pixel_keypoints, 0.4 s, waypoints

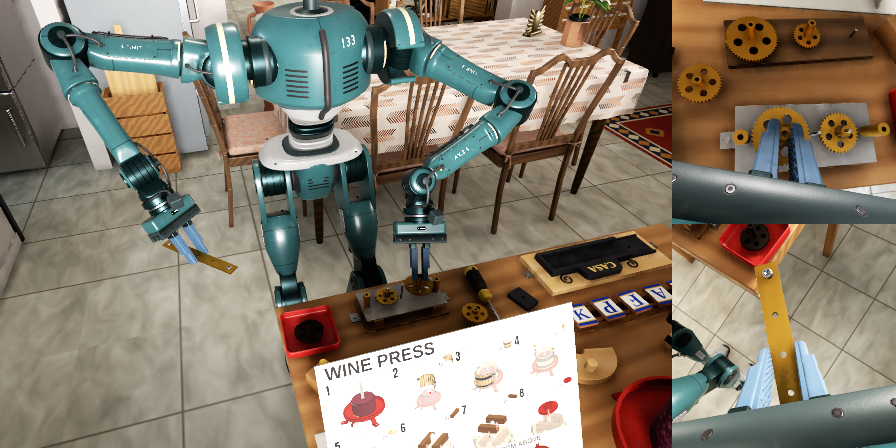R -304 66 1011, 46 82 34, -48 55 -69, 24. L 187 115 1030, 2 100 4, -100 2 -2, 11. Base. Camera 816, -1 -79 -61

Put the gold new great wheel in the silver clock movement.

R329475499364539492358547508 L581501506577580507586580506 B500500500
